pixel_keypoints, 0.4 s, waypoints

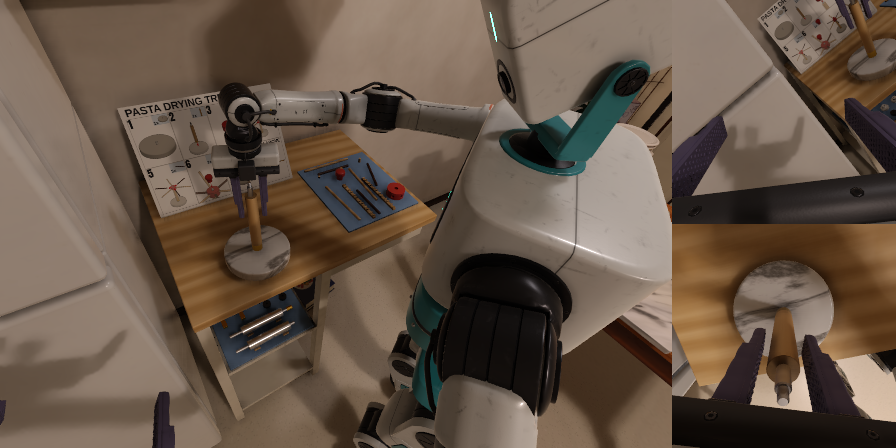R -194 -32 776, -9 69 71, 97 -9 21, 40. L -255 193 338, -40 -42 82, 83 20 51, 128. Base. Camera 716, 9 -69 -72

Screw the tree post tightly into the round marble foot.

R411416501407489484425467517
